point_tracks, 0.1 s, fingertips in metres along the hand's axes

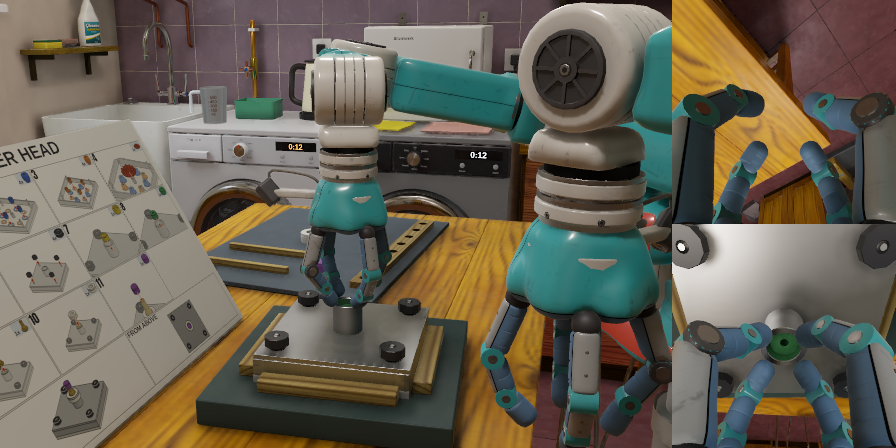R 13 73 767, 0 96 27, 85 -14 50, 25, tips 0 -20 122, 20 0 122, 0 19 122, -18 0 122. L 147 119 452, 0 96 27, 98 5 -20, 38, tips 0 26 123, 26 0 123, 0 -26 123, -26 0 123. Base. Camera 383, -1 -96 -27
0: (347.3, 182.1, 0.735)
1: (328.9, 295.3, 0.756)
2: (364.5, 287.3, 0.778)
3 thumb: (0.000, -0.020, 0.122)
4 index: (0.020, 0.000, 0.122)
5 middle: (0.000, 0.019, 0.122)
6 ring: (-0.018, 0.000, 0.122)
10: (584.5, 228.4, 0.419)
11: (616.0, 415.4, 0.446)
12: (520.3, 406.0, 0.457)
13 thumb: (0.000, 0.026, 0.123)
14 index: (0.026, 0.000, 0.123)
15 middle: (0.000, -0.026, 0.123)
16 ring: (-0.026, 0.000, 0.123)
base: (0.000, 0.000, 0.000)

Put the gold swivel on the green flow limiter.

0: (347.3, 182.2, 0.735)
1: (325.3, 296.2, 0.754)
2: (368.0, 286.7, 0.781)
3 thumb: (0.000, -0.023, 0.123)
4 index: (0.024, 0.000, 0.123)
5 middle: (0.000, 0.024, 0.123)
6 ring: (-0.024, 0.000, 0.123)
10: (584.5, 228.4, 0.419)
11: (616.6, 415.4, 0.446)
12: (519.5, 405.9, 0.458)
15 middle: (0.000, -0.025, 0.123)
16 ring: (-0.025, 0.000, 0.122)
